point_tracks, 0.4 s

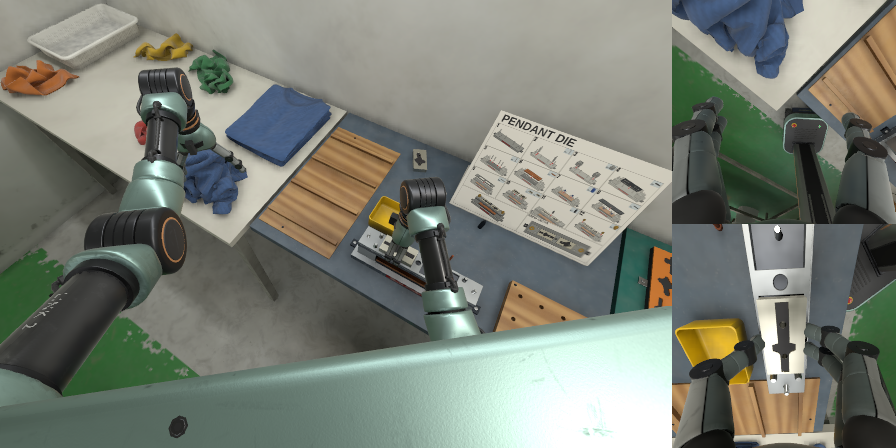R 165 65 772, 0 51 86, -52 73 -43, 40, tips 0 -29 145, 12 28 146, -12 28 146. L -318 -136 759, 0 50 86, 99 -12 7, 126, tips 0 75 145, 12 -74 147, -12 -74 147. Base. Camera 807, 0 -50 -87
0: (408.1, 224.9, 0.668)
1: (403.0, 239.3, 0.785)
2: (393.1, 257.0, 0.759)
3: (0.000, -0.029, 0.145)
4: (0.012, 0.028, 0.146)
5: (-0.012, 0.028, 0.146)
10: (191.3, 134.4, 0.655)
11: (239.7, 167.0, 0.764)
12: (181.6, 173.0, 0.753)
13: (0.000, 0.075, 0.145)
14: (0.012, -0.074, 0.147)
15: (-0.012, -0.074, 0.147)
base: (0.000, 0.000, 0.000)

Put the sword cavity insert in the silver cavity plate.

0: (408.4, 225.5, 0.669)
1: (402.0, 241.9, 0.782)
2: (394.6, 255.2, 0.763)
3: (0.000, -0.004, 0.136)
4: (0.012, 0.008, 0.140)
5: (-0.012, 0.008, 0.140)
10: (191.3, 134.4, 0.654)
11: (239.8, 167.1, 0.763)
12: (181.7, 173.1, 0.753)
